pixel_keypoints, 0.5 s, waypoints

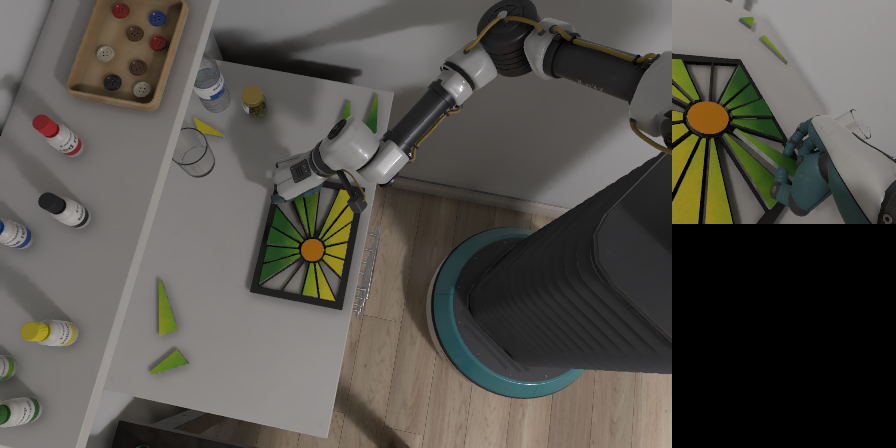R -80 -57 1052, -6 19 98, -95 29 -11, 7, tips 18 31 107, 18 62 108, 7 44 64, -10 42 56, -22 42 51. Base. Camera 1038, -1 -25 -97

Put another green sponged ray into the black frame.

R460436512466457511456462511t500506497i501493497m500500501r500500501l501500501 B500499500
